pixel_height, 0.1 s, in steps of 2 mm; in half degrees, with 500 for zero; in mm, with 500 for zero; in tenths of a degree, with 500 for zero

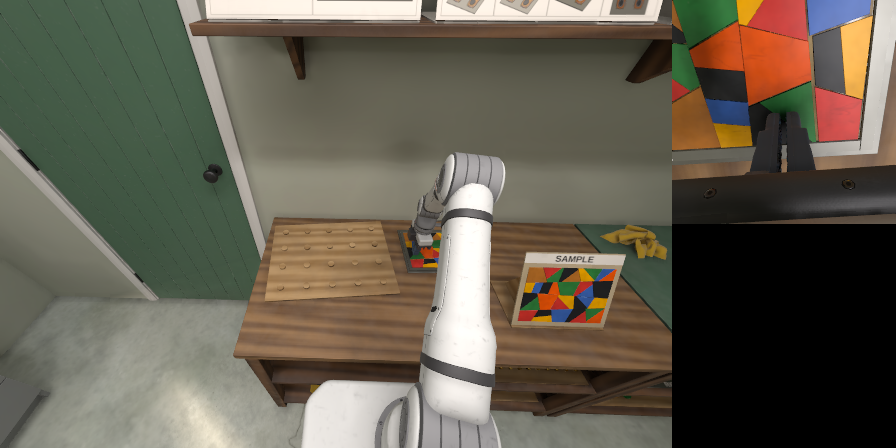R 309 765 639, 0 100 1, 2 1 -100, 4. Base. Camera 1568, 0 70 72, 100 0 0

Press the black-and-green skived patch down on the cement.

R414251398500500500503 B500500500
